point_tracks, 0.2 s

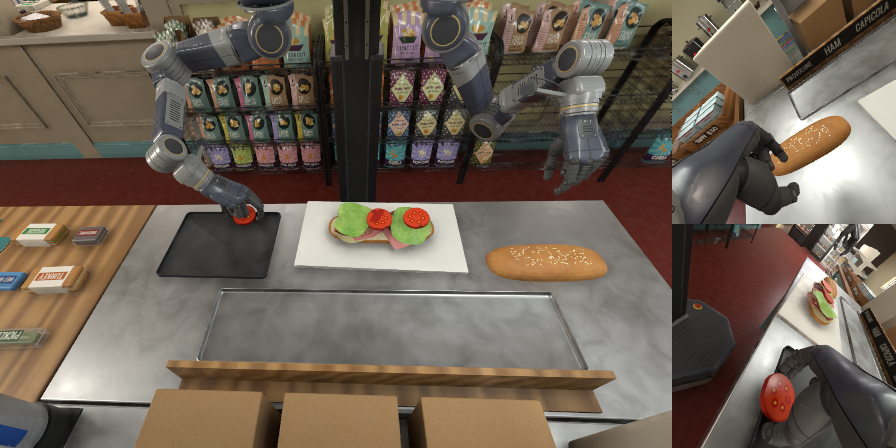R -251 -27 850, 7 67 74, 99 3 -13, 70, tips 15 5 124, 24 89 126, 6 89 126, -10 40 66, -21 39 59. L 469 -91 670, 5 67 74, -4 -74 67, 18, tips 15 -24 124, 15 -69 125, 6 -43 74, -10 -40 66, -21 -39 60. Base. Camera 617, -5 -67 -74
0: (228.5, 179.1, 0.760)
1: (227.3, 212.6, 0.855)
2: (258.7, 213.4, 0.844)
3: (0.015, 0.005, 0.124)
4: (0.024, 0.089, 0.126)
5: (0.006, 0.089, 0.126)
6: (-0.010, 0.040, 0.066)
7: (-0.021, 0.039, 0.059)
10: (583.2, 131.5, 0.581)
11: (548.7, 175.4, 0.683)
12: (557.5, 186.7, 0.658)
13: (0.015, -0.024, 0.124)
14: (0.015, -0.069, 0.125)
15: (0.006, -0.043, 0.074)
16: (-0.010, -0.040, 0.066)
17: (-0.021, -0.039, 0.060)
base: (0.000, 0.000, 0.000)

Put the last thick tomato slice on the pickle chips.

0: (228.7, 179.6, 0.762)
1: (227.6, 212.9, 0.857)
2: (258.7, 213.8, 0.846)
3: (0.015, 0.007, 0.125)
5: (0.006, 0.089, 0.125)
6: (-0.010, 0.040, 0.067)
7: (-0.021, 0.039, 0.060)
10: (583.3, 131.4, 0.581)
11: (548.7, 175.4, 0.683)
12: (557.5, 186.6, 0.658)
14: (0.015, -0.070, 0.125)
16: (-0.010, -0.040, 0.065)
